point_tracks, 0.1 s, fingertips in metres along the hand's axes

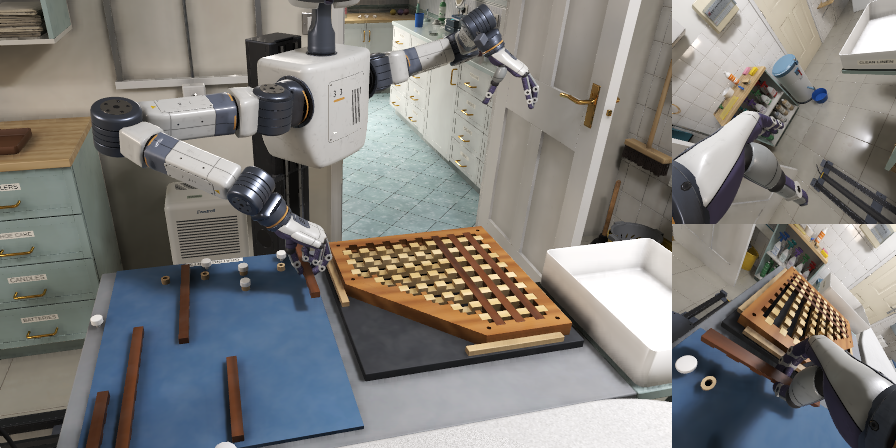R -61 92 1168, 0 88 47, 98 -10 20, 13, tips 15 33 124, 23 61 125, 6 61 124, -10 40 60, -21 40 54. L 462 -327 1488, 0 88 47, -95 -15 27, 96, tips 15 12 123, 21 -106 124, 4 -106 125, -13 -107 122, -28 -104 102. Base. Camera 700, 1 -88 -48
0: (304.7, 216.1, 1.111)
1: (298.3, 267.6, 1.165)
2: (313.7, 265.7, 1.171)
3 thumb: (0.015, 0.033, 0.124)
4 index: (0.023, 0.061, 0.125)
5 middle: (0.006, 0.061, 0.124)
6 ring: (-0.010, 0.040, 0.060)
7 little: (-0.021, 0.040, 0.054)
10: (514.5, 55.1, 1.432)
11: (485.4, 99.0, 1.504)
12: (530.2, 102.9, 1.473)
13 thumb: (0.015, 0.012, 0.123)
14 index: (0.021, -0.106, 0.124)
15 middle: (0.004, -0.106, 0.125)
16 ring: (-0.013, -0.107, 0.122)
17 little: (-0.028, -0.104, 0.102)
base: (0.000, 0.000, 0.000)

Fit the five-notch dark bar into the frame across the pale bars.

0: (315.6, 200.1, 1.096)
1: (314.2, 252.8, 1.151)
2: (323.6, 251.4, 1.155)
3 thumb: (0.017, 0.051, 0.118)
4 index: (0.022, 0.050, 0.121)
5 middle: (0.006, 0.053, 0.121)
6 ring: (-0.010, 0.041, 0.057)
7 little: (-0.021, 0.040, 0.052)
10: (514.6, 55.1, 1.432)
11: (485.5, 99.0, 1.505)
12: (530.3, 102.9, 1.473)
